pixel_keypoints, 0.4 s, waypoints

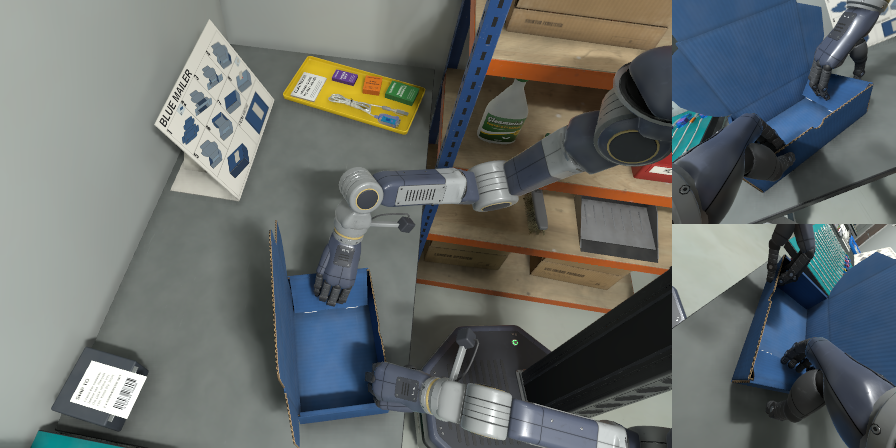R 9 121 983, -14 37 92, -20 90 -40, 63, tips 16 8 125, 21 85 125, 4 87 126, -13 86 122, -27 88 109. L 96 283 887, -10 19 98, 98 18 6, 0, tips 21 -44 123, 16 -55 125, 3 -52 124, -12 -48 121, -26 -50 110. Base. Camera 1760, 1 -52 -85

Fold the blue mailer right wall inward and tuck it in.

R524559537508552528508603539t500500500i500500500m500498500r500500500 L561732518554720516544719516t499472485i504519491m501509496r500503499l499499500 B500500500
